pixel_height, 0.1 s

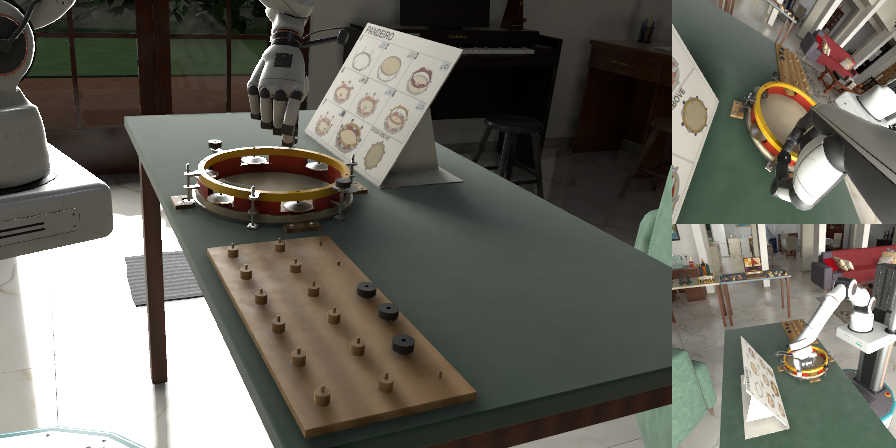R -71 371 1300, 1 100 0, -6 0 -100, 8, tips 24 45 154, 25 85 157, 9 64 89, -15 60 80, -31 60 72. Base. Camera 426, 2 38 92, 100 -6 0

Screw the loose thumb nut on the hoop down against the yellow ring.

R289144056500553501492t500509496i501492496m500500500r500500500l501499501 B500500500
